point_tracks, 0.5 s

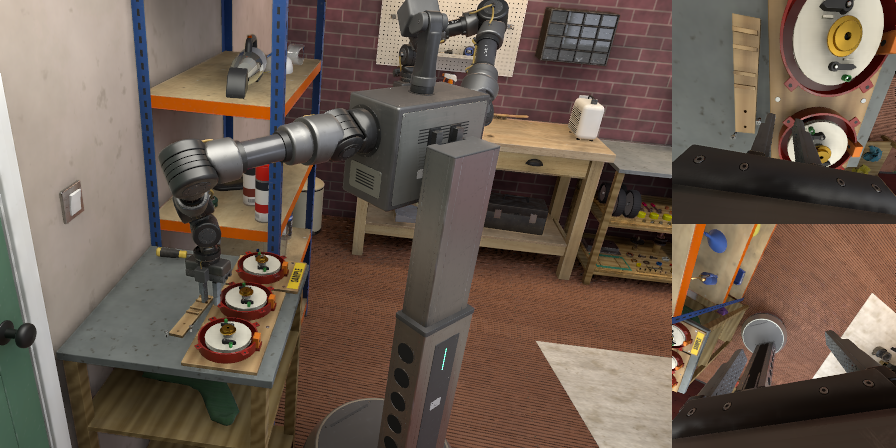R 245 -388 1972, -7 90 44, 77 -23 60, 110. L -338 202 1492, -3 90 44, 95 16 -26, 25. Base. Camera 949, 7 -90 -44
0: (408.0, 80.3, 1.920)
1: (390.7, 116.2, 1.933)
2: (416.1, 112.2, 2.011)
10: (206.8, 259.2, 1.439)
11: (217.4, 299.5, 1.486)
12: (202.4, 296.2, 1.498)
base: (0.000, 0.000, 0.000)

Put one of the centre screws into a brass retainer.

0: (408.0, 80.3, 1.920)
1: (390.6, 116.3, 1.934)
2: (416.0, 112.3, 2.011)
10: (187.8, 273.4, 1.424)
11: (198.4, 311.7, 1.480)
12: (181.0, 311.9, 1.474)
